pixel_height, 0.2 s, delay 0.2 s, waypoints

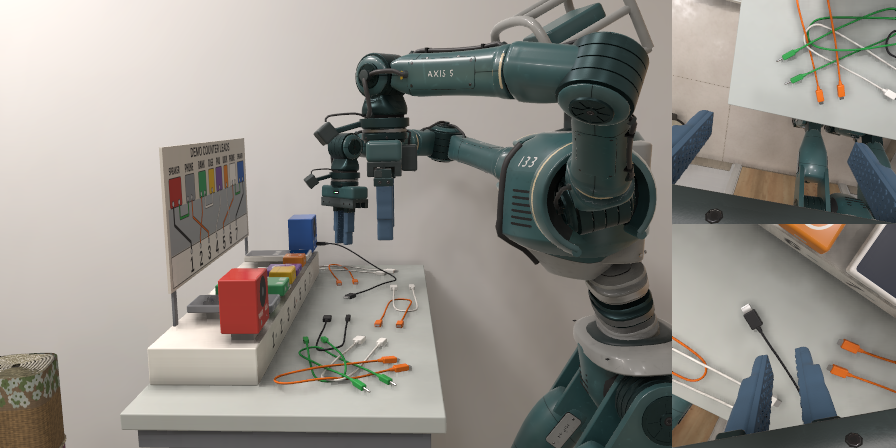R 10 263 1595, -4 100 -4, -64 0 77, 20. L 68 148 1004, 0 100 0, 9 0 100, 110. Base. Camera 392, 0 14 99, 100 3 0

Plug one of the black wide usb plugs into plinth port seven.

R348250107502479497501 B500500500
